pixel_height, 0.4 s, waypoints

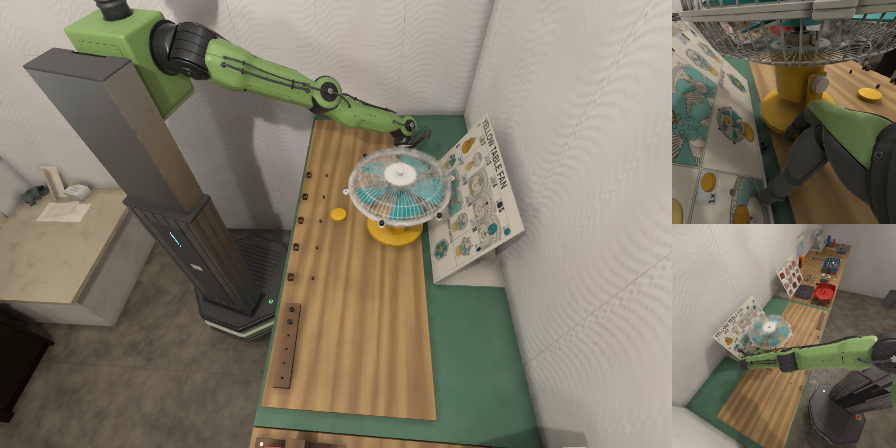R 206 858 766, 48 82 -31, -62 7 -78, 58, tips 15 -9 124, 16 86 128, 6 44 74, -10 40 66. Base. Camera 887, -5 79 61, 100 7 0

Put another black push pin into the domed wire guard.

R415198026499501500520t500500500i505544481m500500500r500500500 B500500499
